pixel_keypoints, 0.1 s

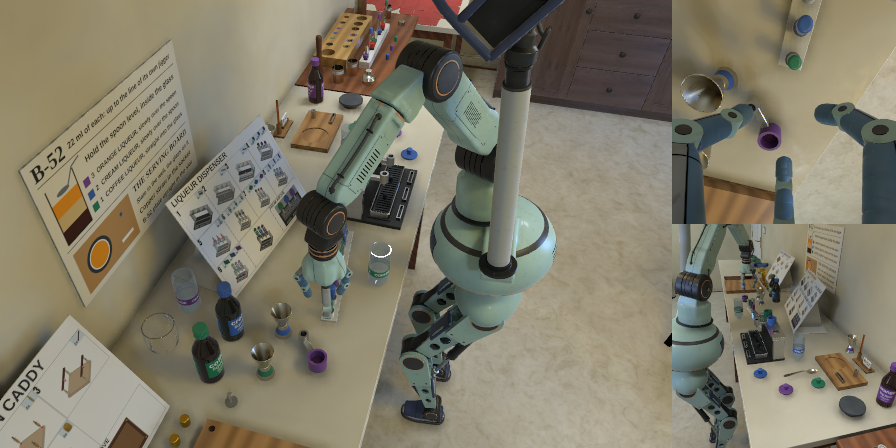R -24 163 1225, 1 72 69, 91 28 -30, 65, tips 0 -40 147, 35 20 147, -35 20 146. Base. Camera 1094, 0 -73 -68

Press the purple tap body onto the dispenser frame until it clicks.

R481597478462645474502655484t500500500i500501500m499500501 B500500500
